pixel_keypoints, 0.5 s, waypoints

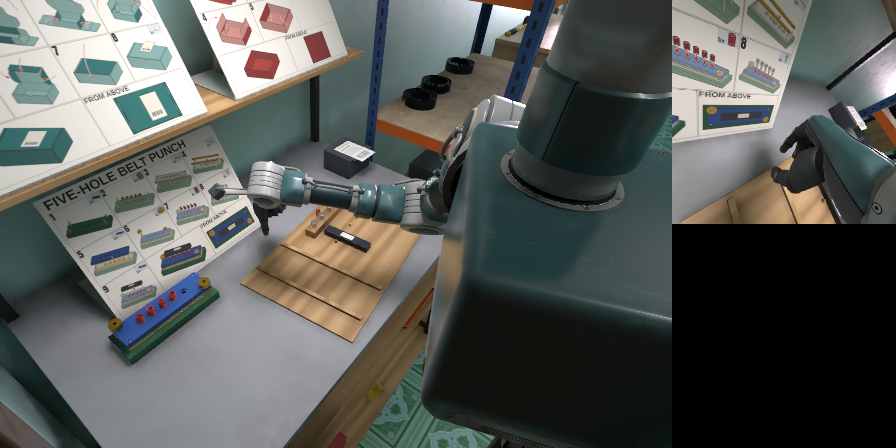R -176 2 971, -5 76 65, -15 -65 75, 13, tips 15 27 125, 15 67 126, 6 43 74, -10 40 66, -21 39 59. Base. Camera 736, 3 -75 -66

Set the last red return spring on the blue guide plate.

R463415585463475583466467575t500500500i500500500m500500499r500500500l500500500 B500500500
